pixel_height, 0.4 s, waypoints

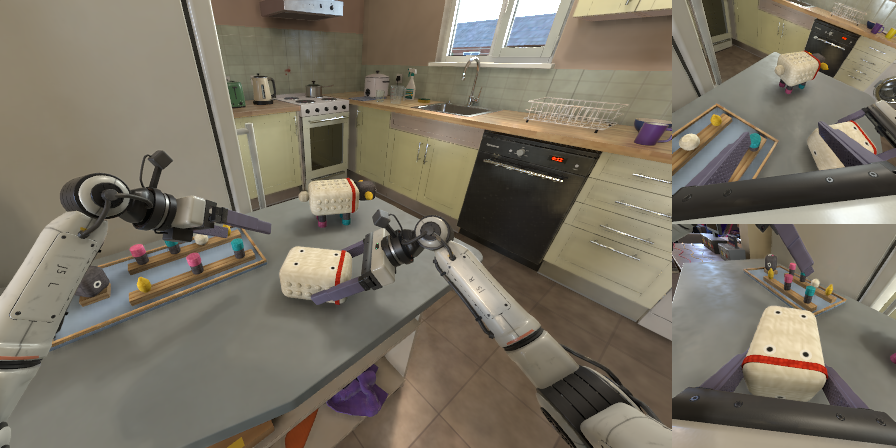R -27 421 431, -81 57 13, 16 0 99, 102. L -209 324 485, 48 63 62, 88 -32 -35, 124. Base. Camera 453, 0 54 84, 100 0 0

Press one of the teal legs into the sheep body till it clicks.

R323279029500500500490 L231234098528493529500 B500500500
